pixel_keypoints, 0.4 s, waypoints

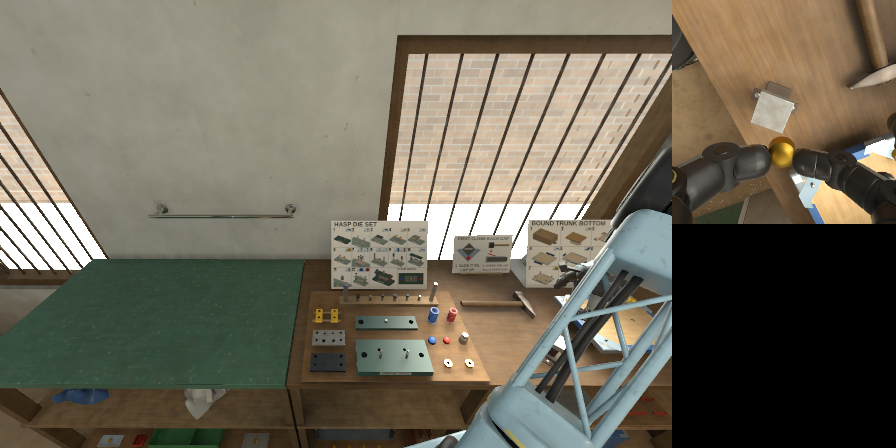R 741 260 794, -1 84 54, 46 -48 75, 16, tips 0 -22 158, 30 95 176, 0 17 160, -30 94 176. Base. Head -12 33. Camera 871, 0 -83 -55

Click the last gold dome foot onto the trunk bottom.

R806595483779639493780633475t500507497i500500500m500489494r500500500 B500500500
